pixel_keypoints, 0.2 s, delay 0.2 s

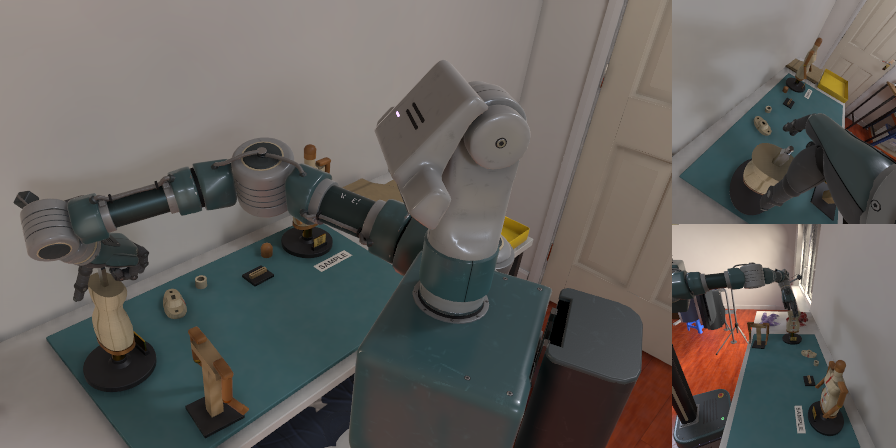R -406 99 1044, -24 72 65, 63 -40 67, 96, tips 15 -12 123, 24 104 125, 6 106 126, -10 40 66, -22 39 59. Base. Camera 891, 5 -84 -54

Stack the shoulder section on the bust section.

R312471539295579520328525534t500500500i500501500m500500500r500500500l500500499 B500500500
